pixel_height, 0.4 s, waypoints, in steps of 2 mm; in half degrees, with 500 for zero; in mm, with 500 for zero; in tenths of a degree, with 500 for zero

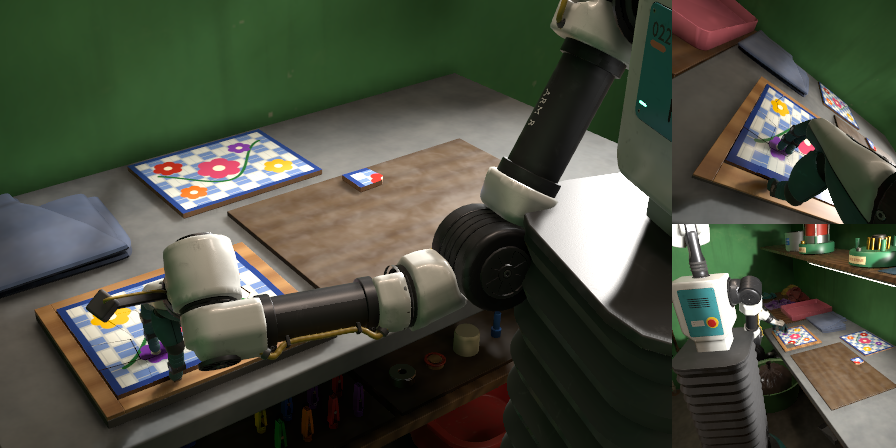R -211 710 928, -5 100 8, -43 -9 90, 44, tips 16 17 124, 24 75 125, 7 77 126, -10 43 56, -22 42 51. Base. Camera 1599, 0 49 87, 100 1 0

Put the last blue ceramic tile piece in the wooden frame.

R165336458495500496506t500497500i500504500m500503500r500498504l501498505 B500500500
